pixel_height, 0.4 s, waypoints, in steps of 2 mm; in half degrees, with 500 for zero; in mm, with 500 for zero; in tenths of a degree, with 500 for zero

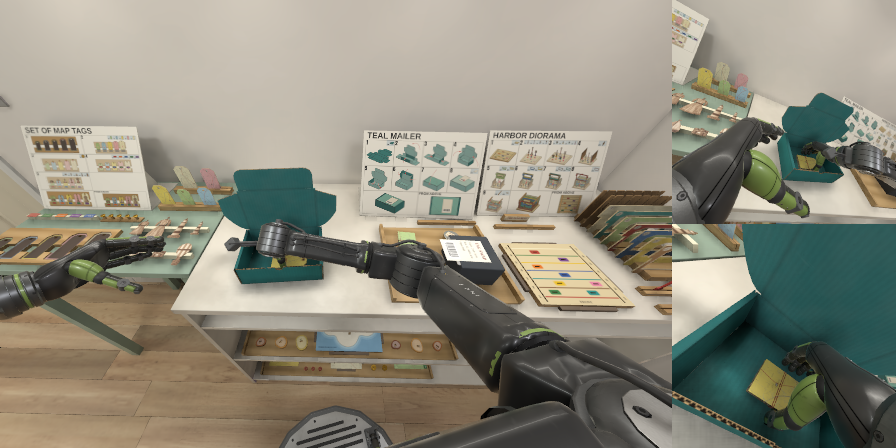R -150 545 425, 0 100 1, -7 -1 100, 72, tips 15 3 124, 21 92 125, 4 89 125, -12 89 122, -27 89 109. L -375 363 272, 89 42 20, 22 0 -98, 96, tips 15 12 123, 21 -106 124, 4 -107 126, -13 -107 122, -28 -103 103. Base. Camera 1403, 0 69 73, 100 0 0

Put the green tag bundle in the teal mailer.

R284238473500498500498t500501500i500497500m500500500r500500500l500503499 L146262520500500500500t501500500i500500500m500500500r500501500l500498499 B500500500
